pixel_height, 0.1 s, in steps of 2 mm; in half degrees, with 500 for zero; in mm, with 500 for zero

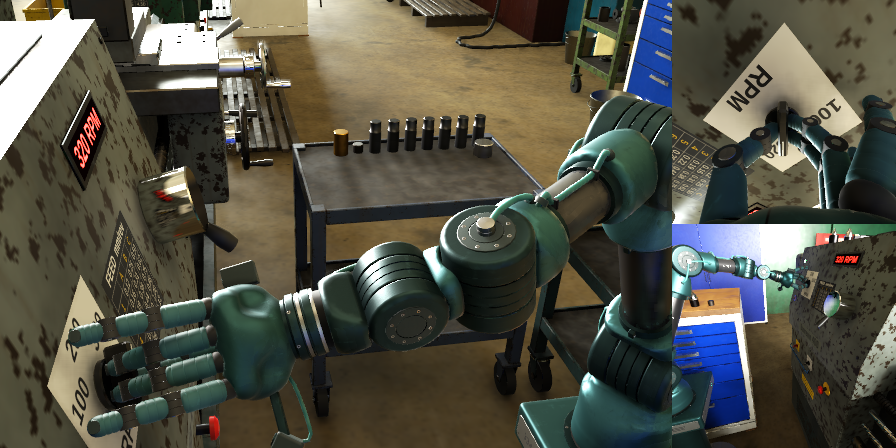R -176 407 441, -95 25 -16, -5 -66 -75, 5, tips 0 -13 144, 35 87 140, 12 10 146, -12 9 146, -35 87 140. Camera 1685, 0 49 87, 100 -1 0

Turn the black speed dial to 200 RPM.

R131376639530492504495t500526485i500493504m500477488r500478489l500493504
